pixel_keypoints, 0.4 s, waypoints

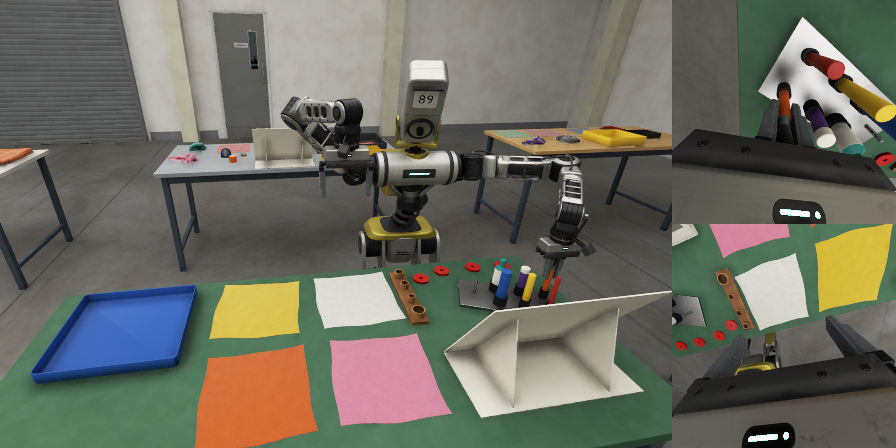R 26 -87 986, -1 90 44, -99 4 -10, 110. L 666 156 1137, -1 90 44, -99 4 -12, 16. Base. Camera 738, 1 -90 -44

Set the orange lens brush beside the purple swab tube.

R510385500 L721527505707577505714577504 B500500500
